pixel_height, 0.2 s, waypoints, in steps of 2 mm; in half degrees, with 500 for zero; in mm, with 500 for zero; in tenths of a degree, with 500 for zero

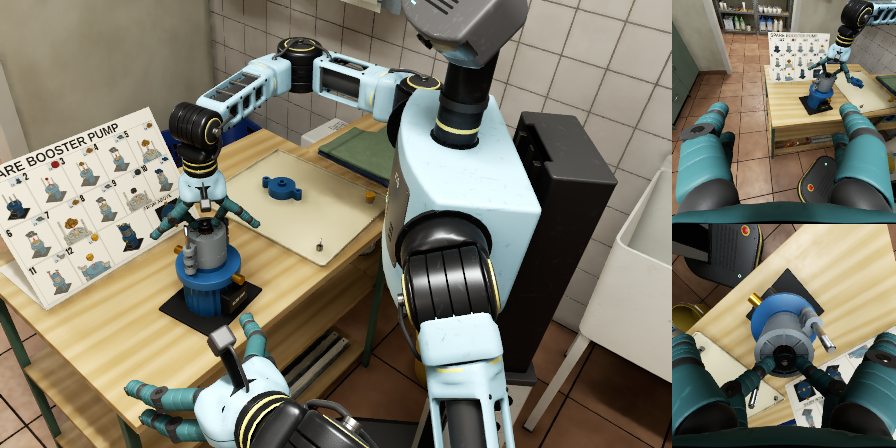R -197 671 810, 0 100 1, -96 0 -28, 112, tips 18 -92 116, 19 93 115, -19 19 130, -19 -17 130. L -104 487 355, -56 43 71, 76 -8 65, 112, tips 19 66 131, 19 -66 131, -19 -66 131, -19 66 131. Base. Camera 1670, 5 62 78, 100 -8 0

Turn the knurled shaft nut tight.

R199226499500572501500t500500500i500500500m500485495r500514494 L201367591500500500500 B500500500
